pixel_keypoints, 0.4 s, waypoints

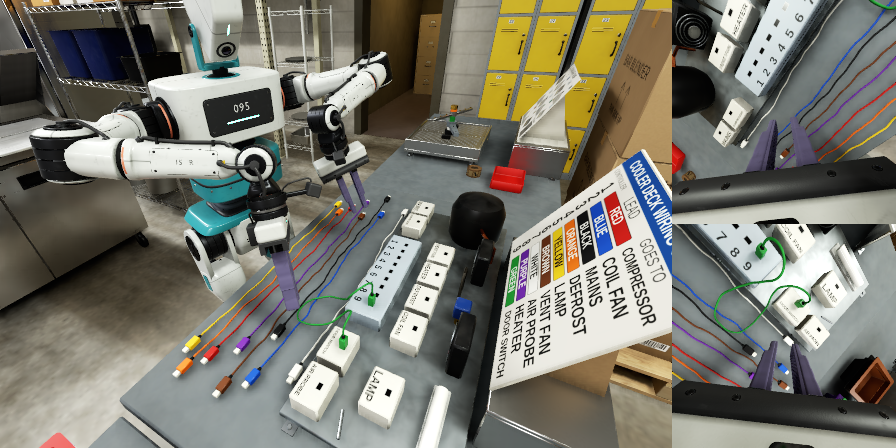R -83 142 611, 19 94 27, 12 25 -96, 23. L 62 -52 892, 35 73 59, -89 45 -3, 23. Base. Camera 599, -3 -83 -55

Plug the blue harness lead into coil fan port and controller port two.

R443543530438625510444640518 L520428550523470577537465565
